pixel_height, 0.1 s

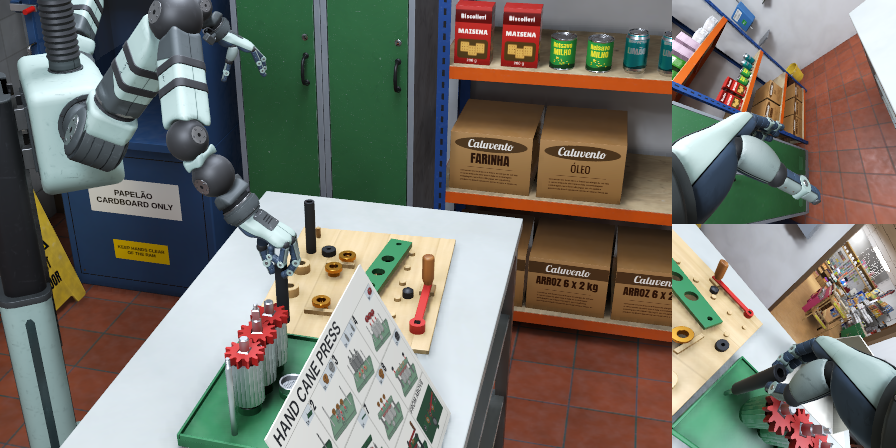R -117 831 1410, 3 100 2, 96 -2 -29, 13, tips 13 25 104, 21 53 106, 6 49 105, -8 36 47. L -245 766 2239, 0 100 0, -93 0 -36, 81, tips 13 10 103, 18 -89 104, 3 -89 105, -11 -90 102. Base. Camera 1013, -1 47 88, 100 3 0

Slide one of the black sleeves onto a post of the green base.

R280282153500500500487t502512497i498490497m500498499r500500500 L243074246 B500500500
